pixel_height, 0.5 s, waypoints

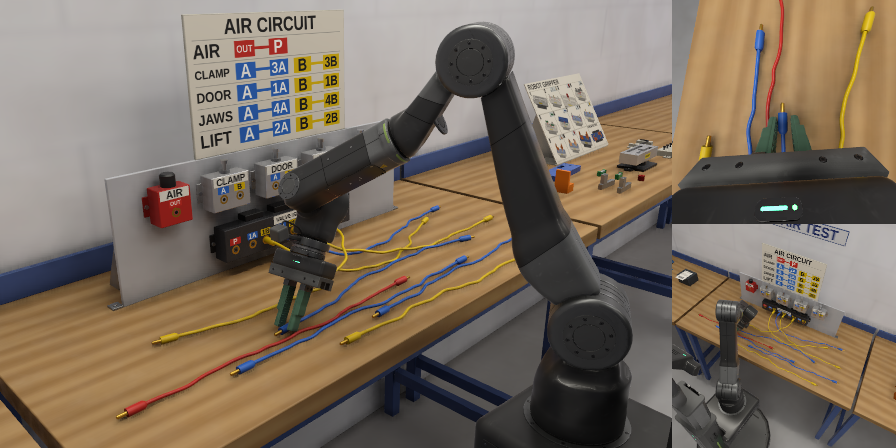R -93 539 990, -29 87 -40, -81 0 59, 19. Base. Camera 555, 0 34 94, 100 1 0

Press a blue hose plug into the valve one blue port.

R287321016500499500481 B500500500
